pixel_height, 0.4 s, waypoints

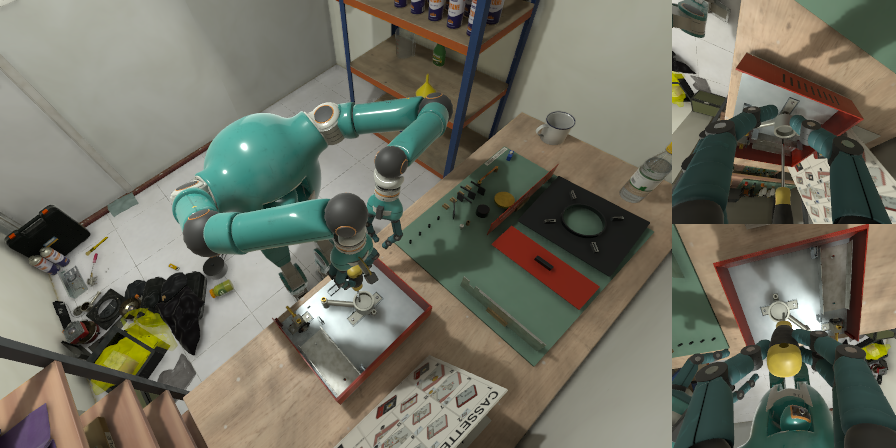R -50 704 324, -2 100 0, -85 -2 -53, 22, tips 0 -21 144, 12 17 146, -12 20 146. L 11 806 462, -15 93 -33, 89 -2 -45, 42, tips 0 15 146, 12 -15 147, -12 -74 146. Base. Camera 972, -11 83 54, 99 13 0

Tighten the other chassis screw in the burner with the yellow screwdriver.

R350277268501419501485t500535481i500469484m500467482 L379241167500500500501t500499500i500500500m500500500 B500500500
